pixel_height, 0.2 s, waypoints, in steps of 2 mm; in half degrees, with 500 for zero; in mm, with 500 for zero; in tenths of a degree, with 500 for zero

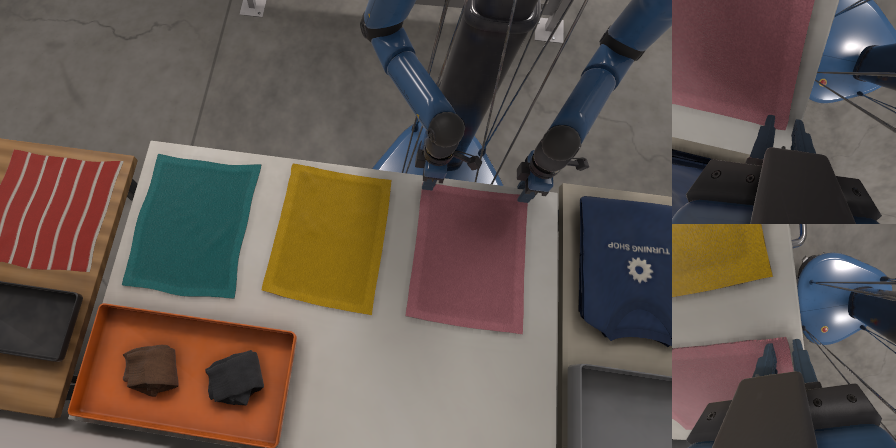R 222 1167 506, -2 100 -9, 14 10 99, 26. L 462 1166 471, -1 100 -10, 14 10 99, 26. Base. Camera 2039, -1 95 32, 100 1 0

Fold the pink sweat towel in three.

R426182427499501500500 L523194428499500500500 B500501500
